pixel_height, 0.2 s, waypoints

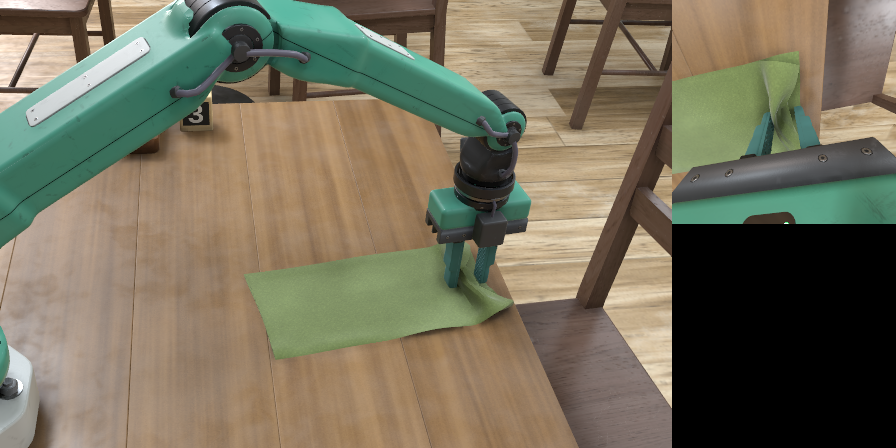R 197 708 838, 0 100 0, 96 0 28, 30. Camera 721, 3 61 79, 100 -5 0

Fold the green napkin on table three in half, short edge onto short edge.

R463275009500500500498
